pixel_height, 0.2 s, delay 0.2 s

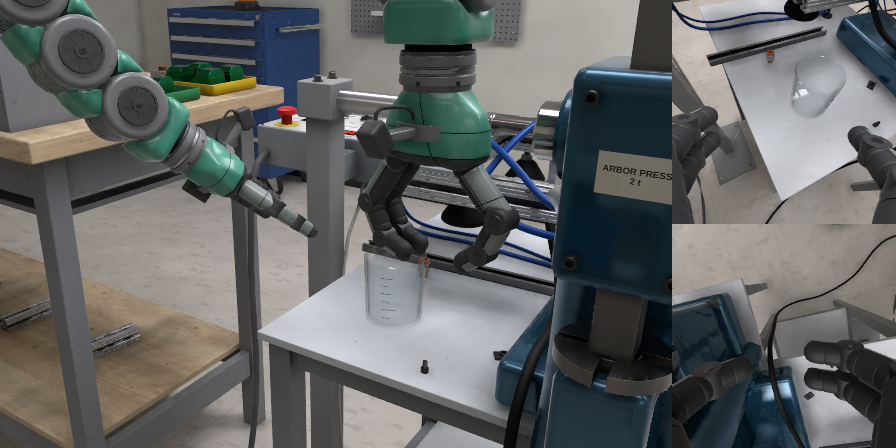R 83 231 531, 2 100 -4, -72 4 69, 37, tips 0 -32 131, 12 22 131, -12 22 131. L -67 292 823, 69 64 33, 47 -5 -88, 108, tips 0 63 146, 12 -62 147, -12 -62 147. Camera 445, 0 35 94, 100 0 0

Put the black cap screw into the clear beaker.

R429285170499488503487t500510498i500496500m500496500 L331262090520502470501t500500500i500500500m500500500
